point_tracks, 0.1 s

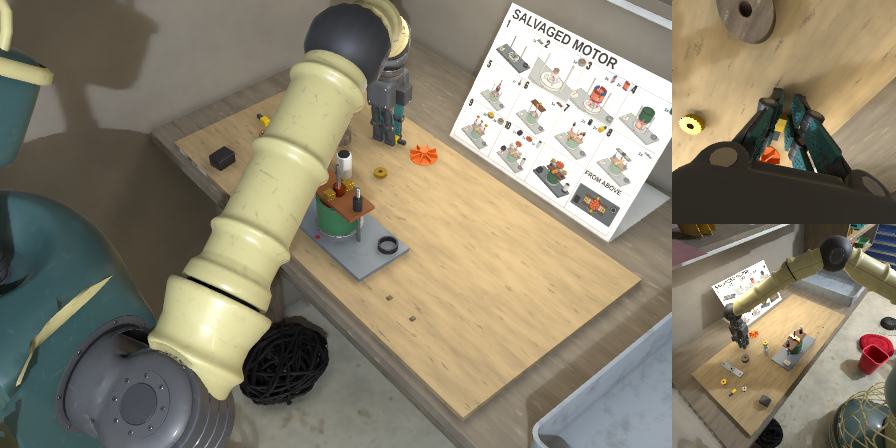R 109 -195 1676, 3 72 70, 57 -58 58, 13. Base. Camera 1068, -3 -71 -70
0: (387.1, 83.9, 1.593)
1: (382.1, 135.4, 1.667)
2: (390.4, 127.4, 1.686)
base: (0.000, 0.000, 0.000)

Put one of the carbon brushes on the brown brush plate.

0: (386.0, 71.6, 1.566)
1: (382.6, 122.9, 1.644)
2: (387.8, 117.9, 1.655)
